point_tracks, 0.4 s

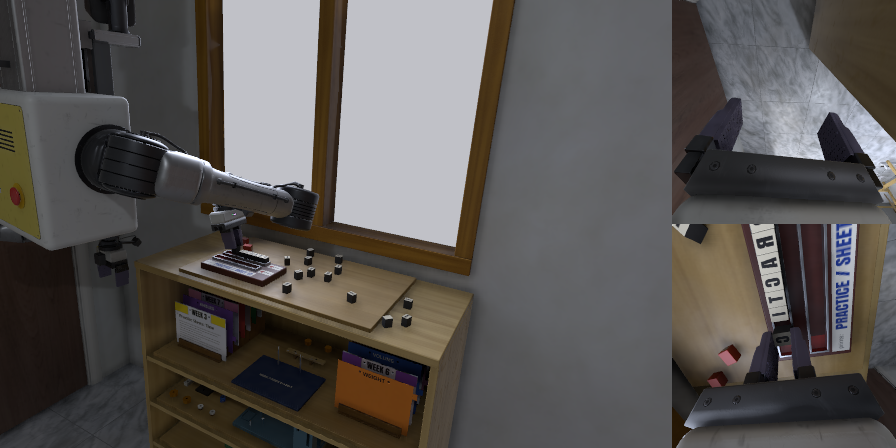R -304 58 1294, 17 97 17, -46 23 -86, 19. L -731 175 1431, -6 95 29, 81 22 -54, 94. Base. Camera 1326, 6 -95 -29
0: (223.9, 202.9, 1.273)
1: (236.9, 240.7, 1.310)
2: (228.2, 244.2, 1.277)
10: (109.3, 241.8, 1.396)
11: (122.2, 281.2, 1.401)
12: (103.5, 271.3, 1.462)
base: (0.000, 0.000, 0.000)

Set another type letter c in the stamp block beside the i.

0: (224.2, 204.6, 1.274)
1: (234.9, 243.2, 1.304)
2: (230.4, 245.0, 1.287)
